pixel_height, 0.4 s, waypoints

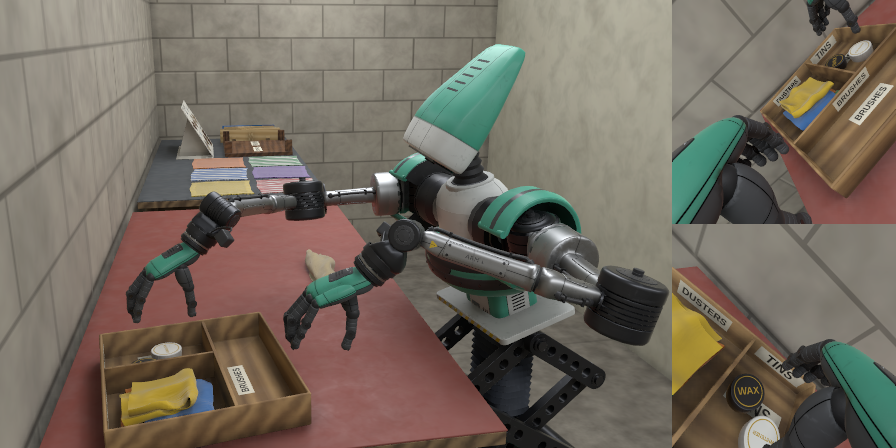R -328 518 1176, -9 100 -4, -90 -10 -42, 89, tips 15 -5 124, 21 99 125, 4 99 125, -13 99 122, -28 99 105. L -23 476 979, -14 99 -1, 99 14 2, 66, tips 15 -6 125, 21 -87 126, 4 -87 126, -12 -88 122, -27 -88 110. Base. Camera 641, 0 28 96, 100 0 0

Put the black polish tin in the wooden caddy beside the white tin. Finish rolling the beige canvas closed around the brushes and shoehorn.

R190298132501495498501t500500500i500500500m500501500r500501500l500501500 L316336163500499499524t500512500i500487500m500489500r500488500l499489496 B500500500
